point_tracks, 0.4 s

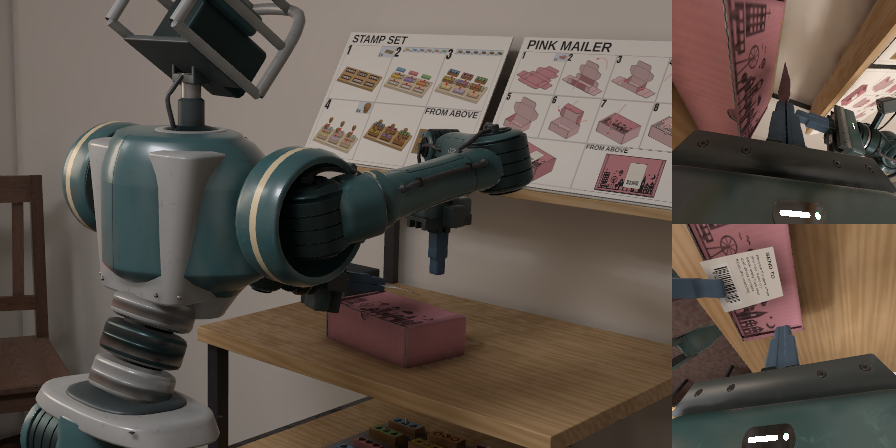R 175 75 1881, -3 98 19, 78 -9 62, 0. L 71 104 1895, 90 13 42, 17 -98 -6, 0. Base. Camera 567, 2 -98 -18
0: (439.5, 197.6, 1.859)
1: (431.9, 266.9, 1.875)
2: (440.3, 265.5, 1.887)
10: (313.2, 275.1, 1.845)
11: (376.8, 277.3, 1.895)
12: (374.7, 288.6, 1.896)
base: (0.000, 0.000, 0.000)

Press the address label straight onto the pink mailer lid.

0: (420.8, 223.2, 1.899)
1: (413.4, 290.7, 1.915)
2: (421.8, 289.3, 1.928)
10: (320.3, 293.4, 1.837)
11: (383.9, 295.2, 1.886)
12: (381.9, 306.5, 1.887)
